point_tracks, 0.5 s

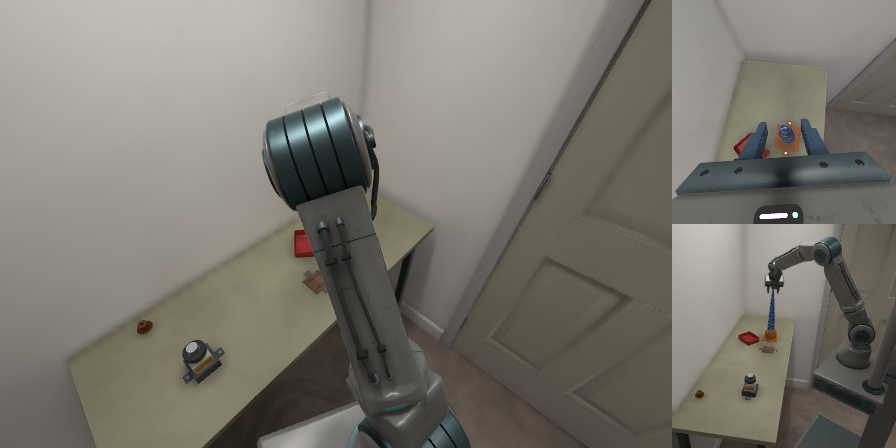R 41 -136 829, 31 27 91, 85 35 -39, 47. Base. Camera 788, 0 -74 -67
0: (336.7, 155.1, 0.720)
1: (339.3, 172.1, 0.842)
2: (359.8, 178.8, 0.816)
base: (0.000, 0.000, 0.000)

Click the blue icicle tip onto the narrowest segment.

0: (328.1, 127.5, 0.640)
1: (328.7, 157.5, 0.758)
2: (351.1, 164.5, 0.732)
